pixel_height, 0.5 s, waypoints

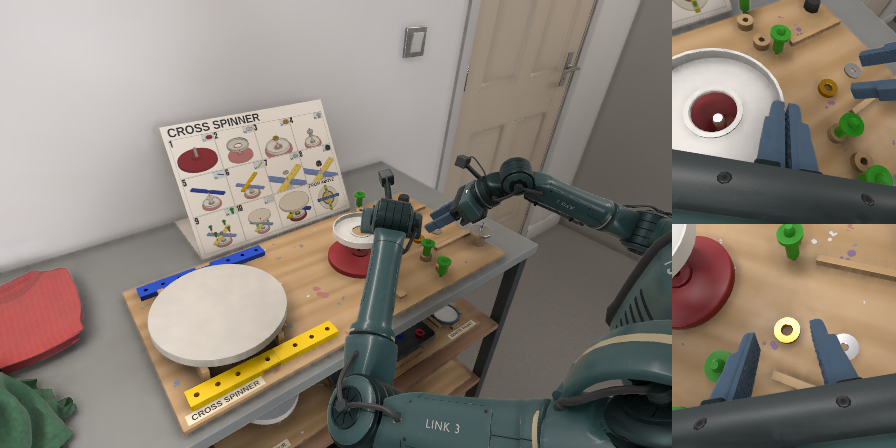R 245 514 822, -64 71 28, 40 0 92, 47. L 130 483 743, 13 60 79, 99 0 -16, 2. Base. Camera 588, 2 54 84, 100 -3 0

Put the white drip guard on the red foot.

R433220074 L387242065500500500503 B500500500
